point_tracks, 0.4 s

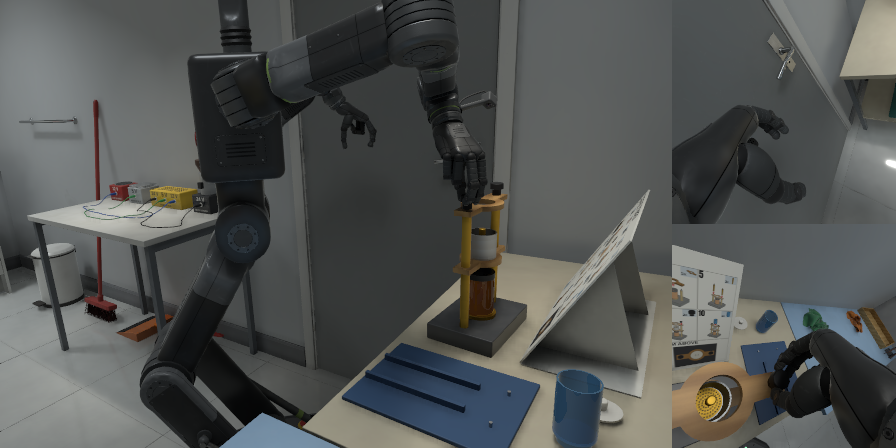R 246 -53 885, 6 96 27, 19 25 -95, 20, tips 14 29 124, 24 64 125, 6 63 125, -10 43 56, -22 42 51. L 71 -260 1526, 5 96 26, -97 11 -22, 70, tips 15 -4 124, 24 -89 126, 6 -90 126, -10 -40 66, -22 -39 59. Base. Camera 503, -5 -96 -27
0: (467.0, 130.0, 0.853)
1: (461.3, 192.8, 0.904)
2: (470.8, 197.0, 0.866)
3: (0.014, 0.029, 0.124)
4: (0.024, 0.064, 0.125)
5: (0.006, 0.063, 0.125)
6: (-0.010, 0.043, 0.056)
7: (-0.022, 0.042, 0.051)
10: (355.3, 104.6, 1.495)
11: (343.4, 143.8, 1.517)
12: (370.1, 141.7, 1.536)
13: (0.015, -0.004, 0.124)
14: (0.024, -0.089, 0.126)
15: (0.006, -0.090, 0.126)
16: (-0.010, -0.040, 0.066)
17: (-0.022, -0.039, 0.059)
base: (0.000, 0.000, 0.000)

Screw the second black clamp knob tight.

0: (467.8, 129.5, 0.855)
1: (462.0, 192.3, 0.905)
2: (471.4, 196.2, 0.869)
3: (0.014, 0.028, 0.124)
4: (0.024, 0.065, 0.125)
5: (0.006, 0.064, 0.125)
6: (-0.011, 0.043, 0.055)
7: (-0.021, 0.041, 0.052)
10: (355.5, 104.7, 1.495)
11: (343.4, 143.9, 1.517)
12: (370.2, 141.8, 1.537)
16: (-0.010, -0.040, 0.065)
17: (-0.021, -0.039, 0.059)
